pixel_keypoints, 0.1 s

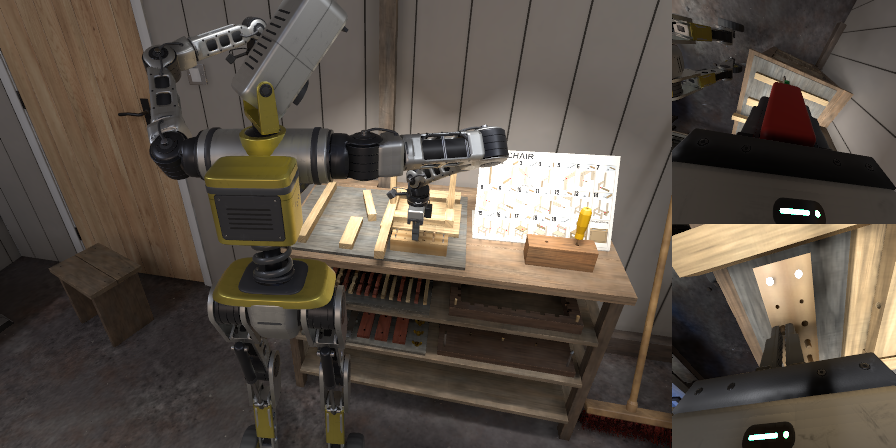R 255 36 1406, 4 85 53, 25 -52 81, 6. L -222 -388 1379, 6 85 52, 10 -53 84, 42. Base. Camera 1620, -4 -85 -53

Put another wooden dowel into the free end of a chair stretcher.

R580467500577518503578513497 L423254499431311496426318503 B500500500
